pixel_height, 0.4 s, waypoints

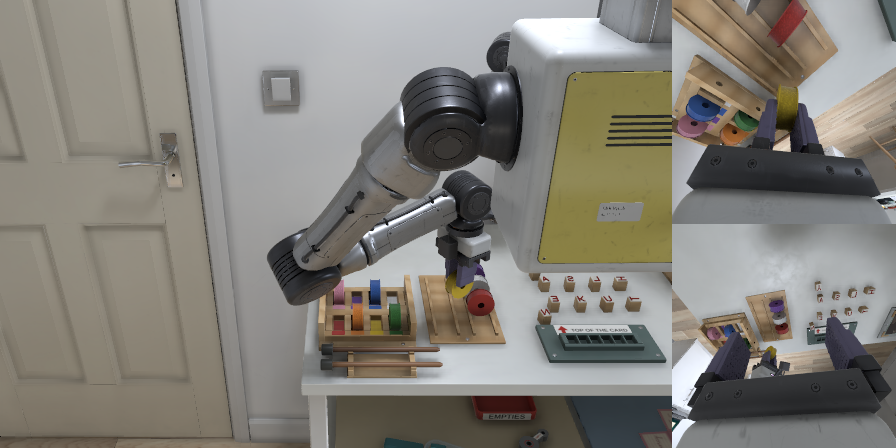R 337 495 1272, 0 100 0, 100 0 -1, 94. L 230 686 1024, 0 100 1, 53 0 -85, 20. Base. Camera 824, -1 49 87, 100 1 0

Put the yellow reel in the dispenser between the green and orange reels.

R496134329500500500500 L411275137500447500492 B500500500
